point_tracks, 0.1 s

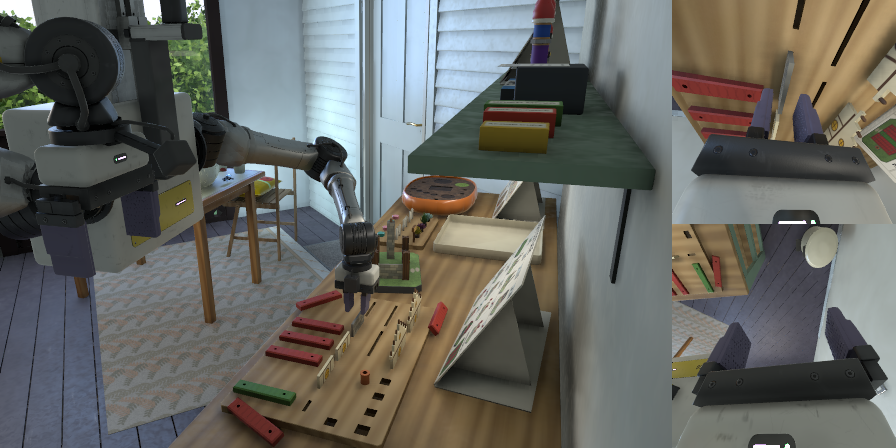R -225 18 524, 2 94 34, -27 33 -91, 94. L 51 196 1259, 2 94 34, 93 11 -34, 28. Base. Camera 690, -2 -94 -34
0: (88.5, 120.4, 0.484)
1: (144.1, 222.6, 0.576)
2: (68.4, 264.0, 0.473)
10: (356.1, 258.7, 1.219)
11: (365.7, 306.1, 1.251)
12: (346.8, 302.9, 1.268)
base: (0.000, 0.000, 0.000)

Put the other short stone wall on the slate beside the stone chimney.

0: (88.4, 120.5, 0.484)
1: (144.1, 222.5, 0.576)
2: (68.4, 264.1, 0.473)
10: (356.1, 260.6, 1.221)
11: (365.7, 307.9, 1.253)
12: (346.9, 304.7, 1.269)
